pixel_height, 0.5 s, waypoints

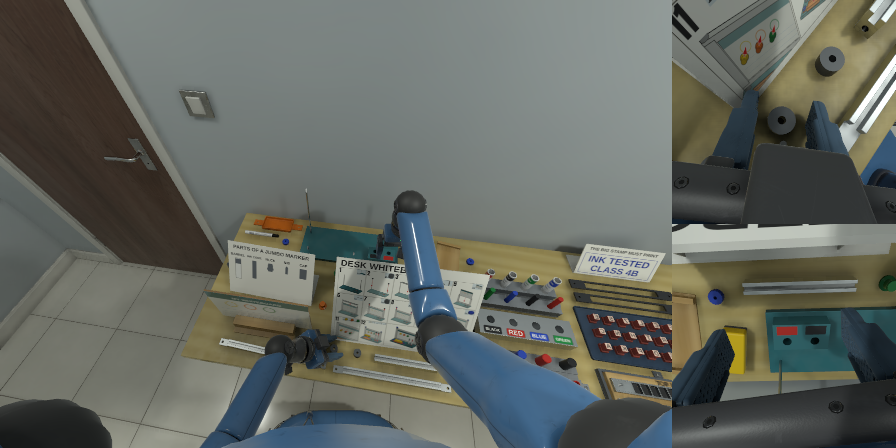R 185 754 481, 0 100 0, -100 0 0, 94. L -4 939 253, 63 74 23, 35 -1 -94, 44. Base. Head 0 52. Camera 961, 0 78 62, 100 0 0

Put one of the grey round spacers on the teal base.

R395253207 L334347022500500500470 E500500
